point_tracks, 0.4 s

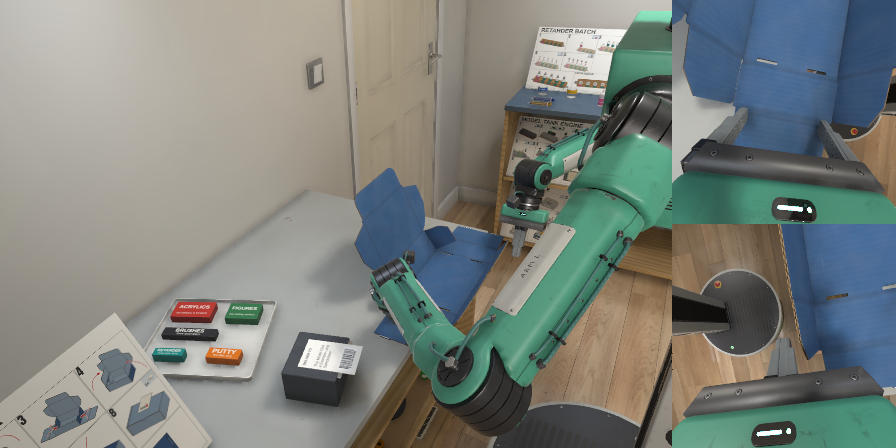R 477 74 1374, -12 96 25, -84 -23 49, 0. L 176 222 1182, 30 54 79, 85 22 -48, 104. Base. Camera 1649, -7 -85 -52
0: (524.9, 206.8, 1.344)
1: (519.3, 251.8, 1.369)
2: (511.6, 249.9, 1.378)
10: (401.5, 298.4, 1.088)
11: (438.0, 329.2, 1.153)
12: (387.7, 312.3, 1.212)
base: (0.000, 0.000, 0.000)

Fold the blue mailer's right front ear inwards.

0: (505.6, 195.8, 1.357)
1: (500.3, 240.5, 1.382)
2: (492.9, 238.6, 1.392)
10: (403.0, 303.4, 1.094)
11: (438.4, 334.5, 1.159)
12: (388.3, 317.0, 1.218)
